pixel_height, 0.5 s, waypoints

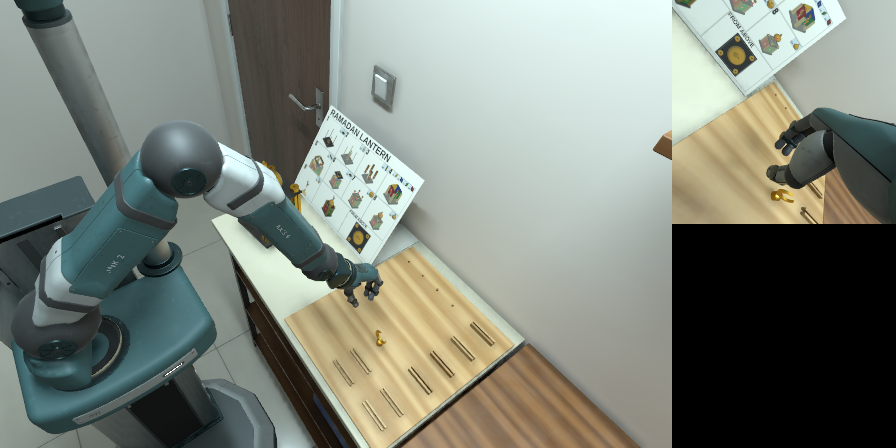R 87 845 541, 10 98 -14, 80 0 60, 25, tips 15 27 124, 23 67 125, 7 67 125. Base. Camera 943, 2 73 68, 100 -3 0

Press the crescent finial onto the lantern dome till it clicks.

R361297099500500500501t500499500i500500500m500501500 B563499484
